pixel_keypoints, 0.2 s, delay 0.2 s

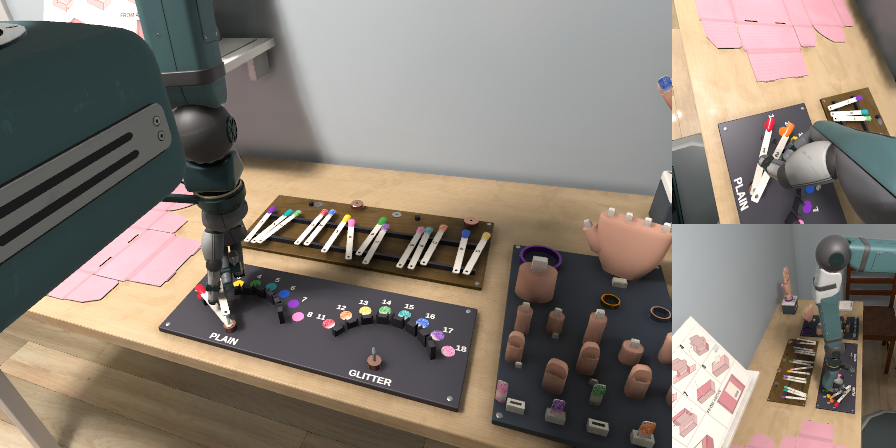R -145 99 652, 17 99 -1, -7 2 100, 0, tips 43 46 119, 21 46 120, 5 40 64. Base. Camera 1273, -9 -82 -56

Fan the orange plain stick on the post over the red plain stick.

R384476494397601494399599494t498500501i500500500m500500500 B500500500
